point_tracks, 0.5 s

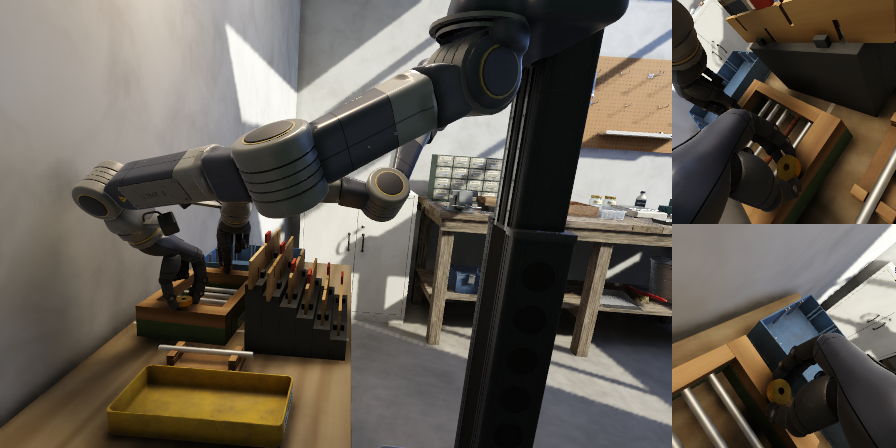R -260 97 862, -7 98 21, -33 -22 92, 24, tips 15 27 125, 24 66 126, 7 66 125, -10 41 66, -21 39 60. L -281 138 667, -7 98 21, -50 15 -85, 23, tips 15 -27 125, 24 -65 126, 6 -65 126, -10 -40 66, -21 -39 59. Base. Camera 369, 7 -98 -21
0: (225.6, 214.5, 0.837)
1: (226.0, 267.0, 0.842)
2: (224.9, 261.0, 0.883)
3: (0.015, 0.027, 0.125)
4: (0.024, 0.066, 0.126)
5: (0.007, 0.066, 0.125)
6: (-0.010, 0.041, 0.066)
7: (-0.021, 0.039, 0.060)
10: (181.1, 234.6, 0.642)
11: (172.1, 301.7, 0.649)
12: (192.2, 294.1, 0.686)
13: (0.015, -0.027, 0.125)
14: (0.024, -0.065, 0.126)
15: (0.006, -0.065, 0.126)
16: (-0.010, -0.040, 0.066)
17: (-0.021, -0.039, 0.059)
base: (0.000, 0.000, 0.000)

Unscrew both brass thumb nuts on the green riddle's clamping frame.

0: (225.3, 214.6, 0.837)
1: (229.0, 265.6, 0.854)
2: (221.6, 262.8, 0.869)
3: (0.015, 0.037, 0.122)
4: (0.023, 0.061, 0.124)
5: (0.007, 0.061, 0.123)
6: (-0.010, 0.041, 0.061)
7: (-0.020, 0.040, 0.055)
10: (180.6, 235.1, 0.641)
11: (179.8, 301.5, 0.653)
12: (184.7, 295.5, 0.678)
13: (0.016, -0.041, 0.121)
14: (0.022, -0.056, 0.123)
15: (0.006, -0.058, 0.123)
16: (-0.010, -0.040, 0.061)
17: (-0.020, -0.040, 0.055)
